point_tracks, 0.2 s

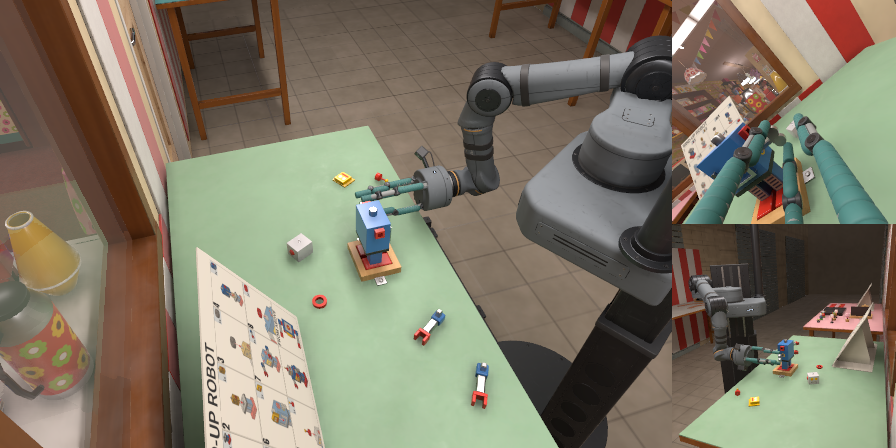R 68 -50 1154, -96 21 -18, -28 -69 67, 44. Base. Camera 881, -3 -71 -71
0: (412.2, 191.3, 1.176)
1: (368.5, 210.8, 1.133)
2: (359.8, 192.8, 1.175)
base: (0.000, 0.000, 0.000)

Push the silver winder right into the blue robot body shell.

0: (412.8, 192.7, 1.172)
1: (366.2, 206.6, 1.142)
2: (362.9, 199.6, 1.159)
